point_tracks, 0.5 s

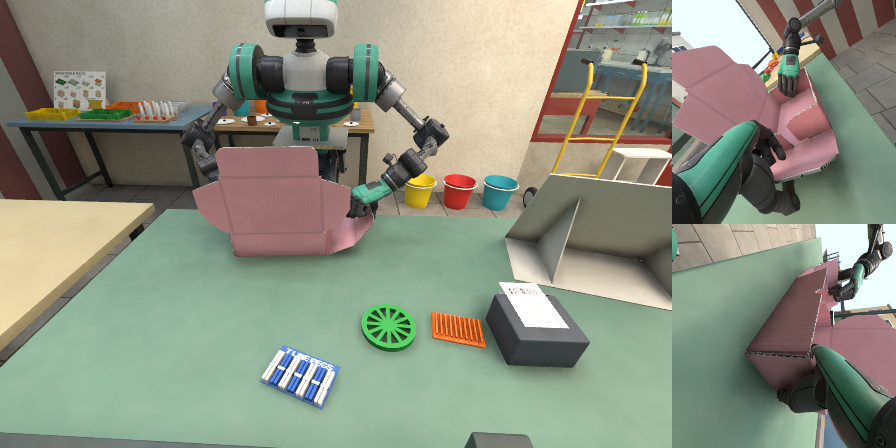R -275 31 883, -8 99 -9, 100 8 -4, 4, tips 10 42 124, 21 60 124, 4 61 124, -12 62 121, -27 64 109. L 53 -11 875, -25 85 46, 93 8 36, 17, tips 16 -18 106, 19 -57 108, 7 -44 75, -10 -40 66, -22 -39 60. Base. Camera 1297, 1 -85 -53
0: (244.4, 192.7, 0.893)
1: (235.7, 233.2, 0.883)
2: (243.9, 233.9, 0.882)
3: (0.010, 0.042, 0.124)
4: (0.021, 0.060, 0.124)
5: (0.004, 0.061, 0.124)
6: (-0.012, 0.062, 0.121)
7: (-0.027, 0.064, 0.109)
10: (366.0, 180.6, 0.820)
11: (359.3, 219.6, 0.882)
12: (347.5, 218.4, 0.869)
13: (0.016, -0.018, 0.106)
14: (0.019, -0.057, 0.108)
15: (0.007, -0.044, 0.075)
16: (-0.010, -0.040, 0.066)
17: (-0.022, -0.039, 0.060)
base: (0.000, 0.000, 0.000)

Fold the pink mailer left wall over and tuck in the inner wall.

0: (245.2, 195.6, 0.898)
1: (237.6, 236.1, 0.890)
2: (244.3, 236.6, 0.889)
3: (0.018, 0.067, 0.113)
4: (0.020, 0.052, 0.122)
5: (0.004, 0.059, 0.123)
6: (-0.012, 0.059, 0.121)
10: (367.1, 180.5, 0.820)
11: (360.3, 219.3, 0.881)
12: (352.8, 218.9, 0.873)
13: (0.017, -0.029, 0.104)
14: (0.021, -0.046, 0.102)
15: (0.007, -0.044, 0.071)
16: (-0.010, -0.040, 0.063)
17: (-0.021, -0.039, 0.057)
